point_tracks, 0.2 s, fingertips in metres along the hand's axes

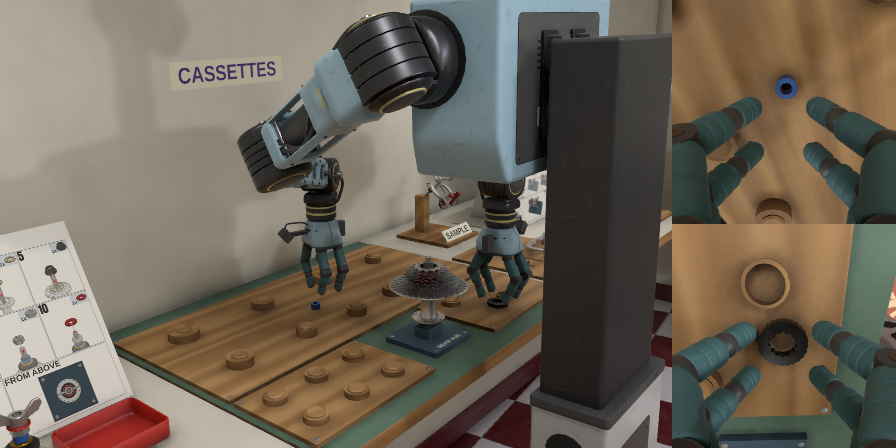R 319 131 1350, 4 96 26, 72 16 -67, 37, tips 18 -26 131, 19 27 131, -19 27 131, -19 -26 131. L -24 118 1380, 4 96 26, -47 -22 85, 29, tips 19 23 131, 19 -23 131, -19 -23 131, -19 23 131. Base. Camera 530, -4 -96 -27
0: (499.0, 231.0, 1.319)
1: (484.9, 286.7, 1.370)
2: (510.5, 293.1, 1.331)
3 thumb: (0.018, -0.026, 0.131)
4 index: (0.019, 0.027, 0.131)
5 middle: (-0.019, 0.027, 0.131)
6 ring: (-0.019, -0.026, 0.131)
10: (320.7, 224.0, 1.348)
11: (317.7, 278.2, 1.401)
12: (328.9, 285.3, 1.359)
13 thumb: (0.019, 0.023, 0.131)
14 index: (0.019, -0.023, 0.131)
15 middle: (-0.019, -0.023, 0.131)
16 ring: (-0.019, 0.023, 0.131)
base: (0.000, 0.000, 0.000)

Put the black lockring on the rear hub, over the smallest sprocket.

0: (498.5, 239.4, 1.324)
1: (484.4, 294.6, 1.375)
2: (509.9, 301.2, 1.336)
3 thumb: (0.018, -0.027, 0.131)
4 index: (0.019, 0.026, 0.131)
5 middle: (-0.019, 0.026, 0.131)
6 ring: (-0.019, -0.027, 0.131)
10: (320.6, 224.0, 1.348)
11: (317.6, 278.2, 1.401)
12: (328.9, 285.3, 1.359)
14 index: (0.019, -0.022, 0.131)
16 ring: (-0.019, 0.022, 0.131)
